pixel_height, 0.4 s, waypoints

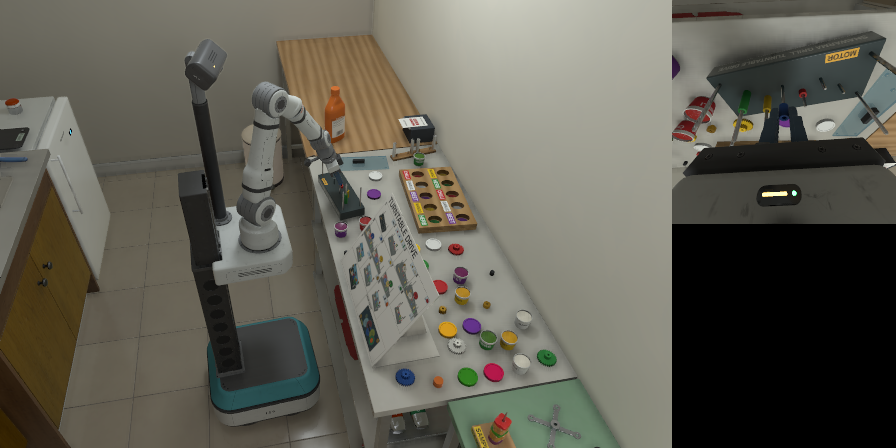R 30 1342 1757, 35 93 10, -24 -1 97, 14. Base. Camera 1462, 1 67 74, 100 -1 0

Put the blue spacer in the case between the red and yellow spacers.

R338179114500500500496
